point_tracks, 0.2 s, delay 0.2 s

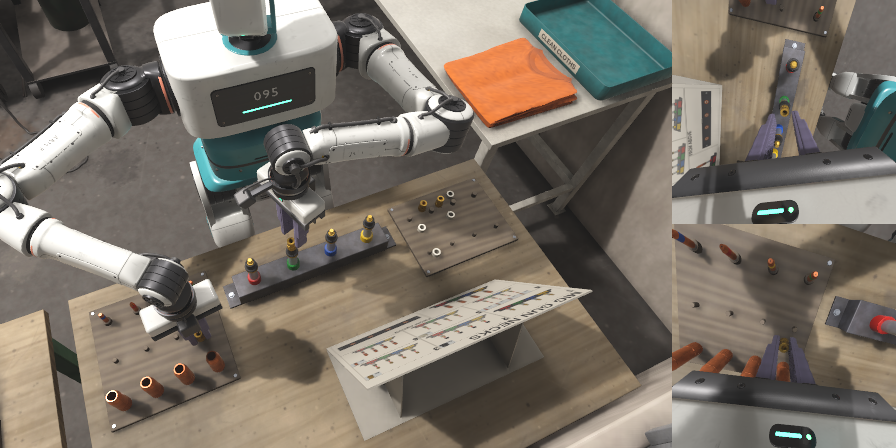R -278 226 974, -3 52 85, 87 -41 28, 17. L -84 20 953, -4 51 86, -69 -64 35, 30. Base. Camera 991, 3 -52 -85
0: (183.9, 312.9, 0.871)
1: (189.5, 338.4, 0.968)
2: (206.9, 329.7, 0.979)
10: (290.3, 199.3, 0.850)
11: (284.8, 224.9, 0.962)
12: (301.2, 241.1, 0.944)
base: (0.000, 0.000, 0.000)

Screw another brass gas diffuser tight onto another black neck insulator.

0: (189.9, 282.0, 0.823)
1: (199.8, 310.8, 0.922)
2: (208.6, 304.5, 0.929)
10: (321.1, 184.3, 0.862)
11: (307.0, 219.0, 0.964)
12: (333.7, 219.6, 0.966)
